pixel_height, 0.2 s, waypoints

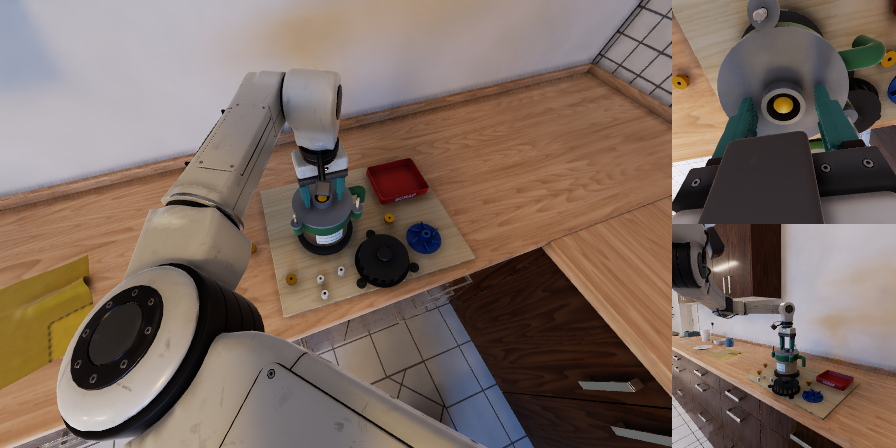R -29 438 338, 0 100 0, 96 0 29, 62. Base. Head -14 59. Camera 601, 0 86 52, 100 0 0

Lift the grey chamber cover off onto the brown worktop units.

R321196160500500500461 B499500500 E500500
